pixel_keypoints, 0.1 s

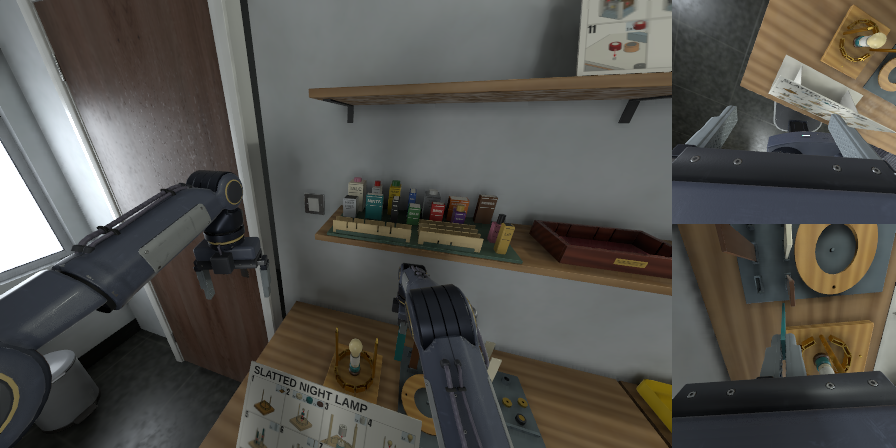R 228 357 764, 0 91 41, -31 39 -87, 4. L -210 145 484, 0 91 41, 100 -2 5, 110. Base. Camera 1592, 0 -91 -41

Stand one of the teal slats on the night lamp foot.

R563622450559661448558667459 L391526499433597500372600500 B500500500
